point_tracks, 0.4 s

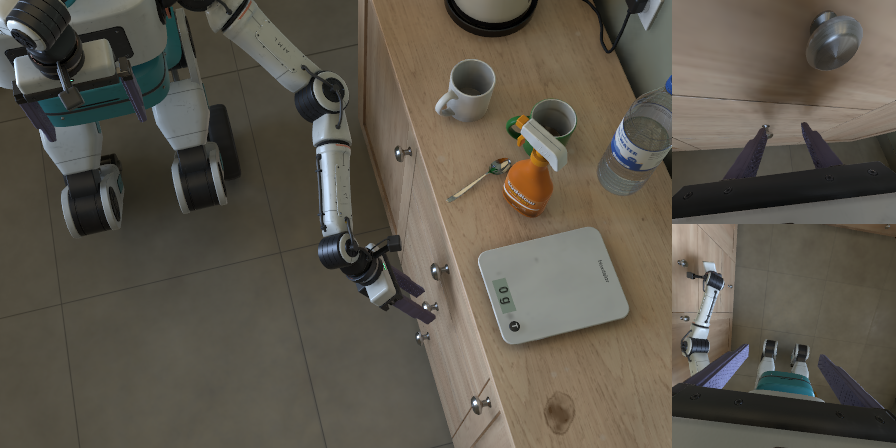R -366 -156 1334, 2 39 92, -97 23 -7, 128. L 175 163 1780, 66 44 61, 23 66 -72, 64. Camera 1882, -2 -39 -92
0: (70.9, 78.0, 1.223)
1: (142.5, 109.9, 1.339)
2: (46.4, 131.3, 1.328)
10: (384.3, 279.6, 1.707)
11: (427.4, 318.2, 1.750)
12: (415.1, 288.4, 1.810)

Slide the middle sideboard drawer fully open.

0: (70.9, 78.0, 1.223)
1: (142.5, 109.9, 1.339)
2: (46.3, 131.2, 1.328)
10: (390.3, 280.3, 1.779)
11: (429.1, 318.1, 1.828)
12: (417.8, 288.4, 1.885)
